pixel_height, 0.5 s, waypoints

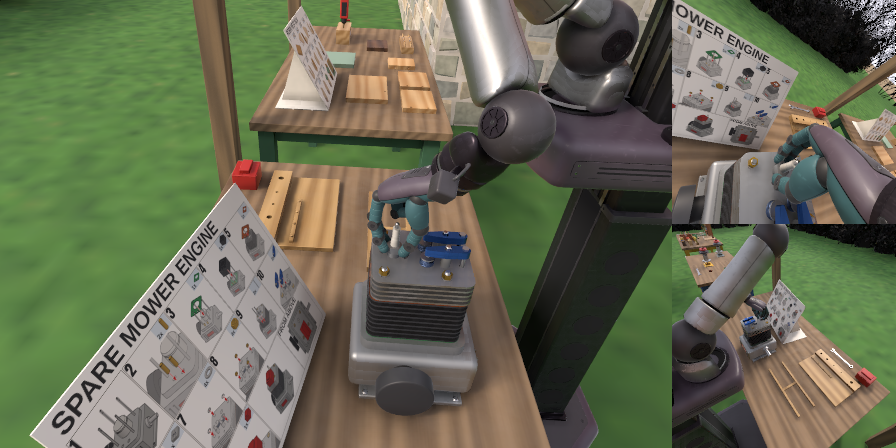R 94 395 495, -1 100 0, -80 0 60, 15, tips 15 32 124, 24 58 125, 6 64 127, -10 43 56, -22 42 51. Base. Camera 628, 1 59 81, 100 -3 0

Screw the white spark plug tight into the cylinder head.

R395243233500500500514t500494500i499511500m500504499r500497505l500497504 B499500500
